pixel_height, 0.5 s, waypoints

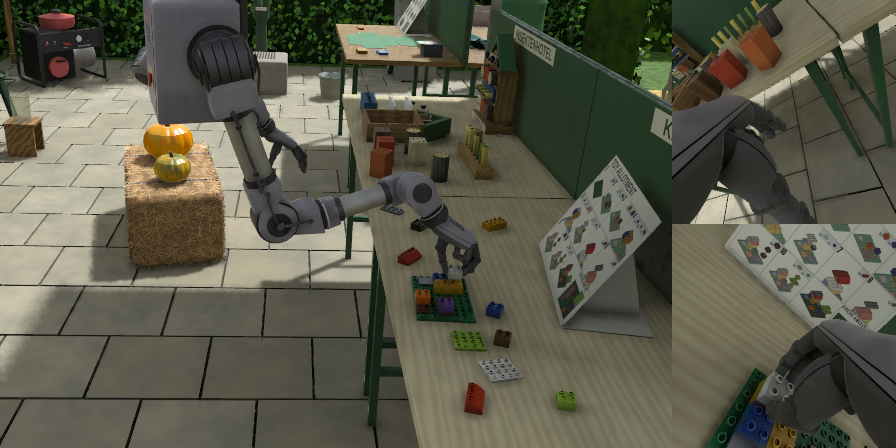R 307 769 1513, 1 100 0, 100 -1 1, 25, tips 15 26 124, 22 67 125, 5 66 125, -12 43 55, -28 40 51. L -128 793 2205, 0 100 0, -95 0 -30, 96, tips 15 12 123, 26 -105 124, 5 -106 125, -16 -106 122, -40 -102 103. Base. Camera 819, 2 40 91, 100 -4 0

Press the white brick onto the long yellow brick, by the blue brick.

R452272037500500500485t504533487i499483495m500483493r500499501l500500500 L284169025 B500500500
